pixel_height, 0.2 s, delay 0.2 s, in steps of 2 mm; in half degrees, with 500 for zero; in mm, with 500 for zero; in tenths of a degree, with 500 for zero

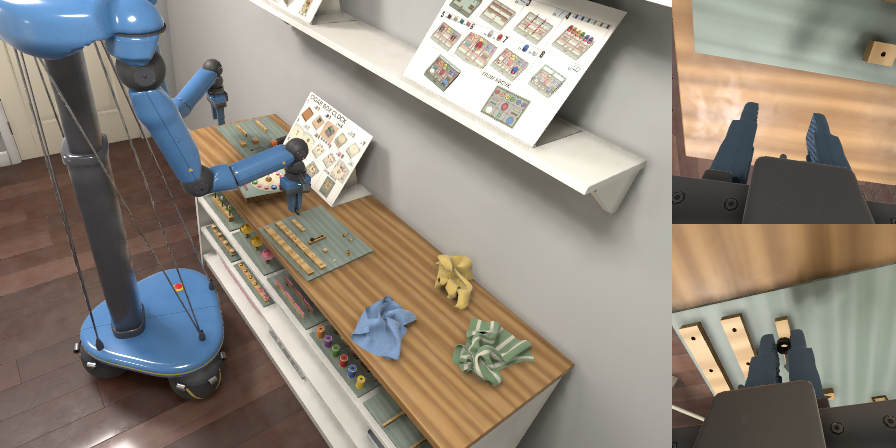R -48 987 1343, 1 100 0, 81 -1 59, 13. L -409 957 1890, 4 100 6, 55 3 -83, 44. Base. Camera 1862, 6 61 79, 100 -10 0

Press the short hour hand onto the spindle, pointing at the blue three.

R285190445500507501487 L218118452 B500500500
